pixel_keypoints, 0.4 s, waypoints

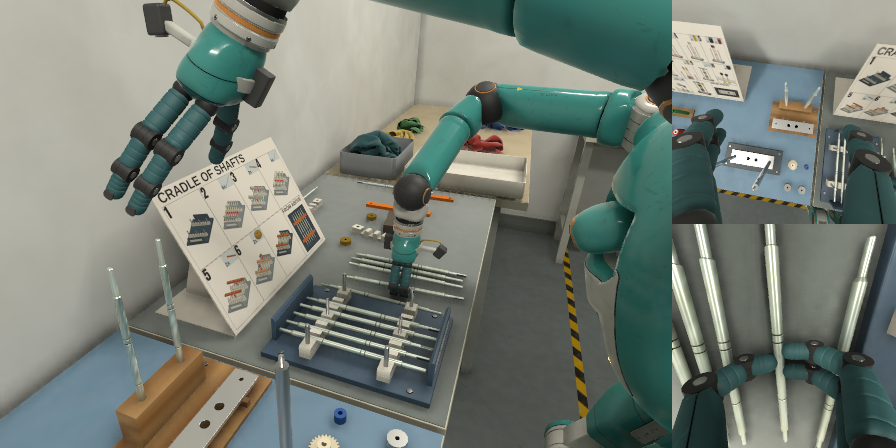R 144 147 976, -2 90 44, -32 41 -85, 4, tips 0 -15 128, 12 6 129, -12 6 130. L -155 -54 441, -51 72 46, 27 -37 89, 126, tips 0 75 146, 12 -74 146, -12 -74 146. Base. Camera 554, 1 -90 -43

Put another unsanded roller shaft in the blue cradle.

R569526501565594498563599504t500519489i500485491m500484490 L392257500t500499500i500500500m500500500 B500500500
